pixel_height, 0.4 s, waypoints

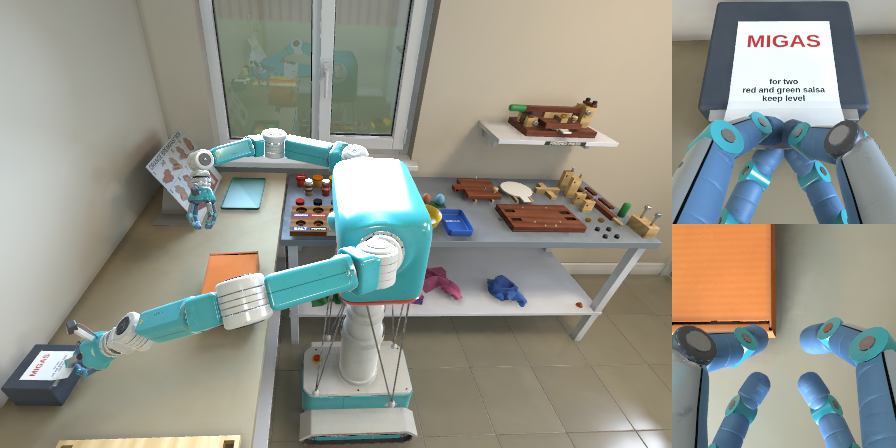R -405 705 953, 8 82 -57, -77 41 48, 30, tips 0 -22 123, 22 0 123, 0 22 123, -22 0 123. L -580 788 497, -82 57 -1, -41 -58 71, 1, tips 0 6 122, 7 0 123, 0 -9 122, -9 0 122. Base. Camera 877, 3 58 81, 100 -5 0

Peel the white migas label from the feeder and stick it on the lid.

R202224172500500500499t500501500i500500500m500500500r500500500 L073350134500500499499t500495497i491500496m500507496r505500497
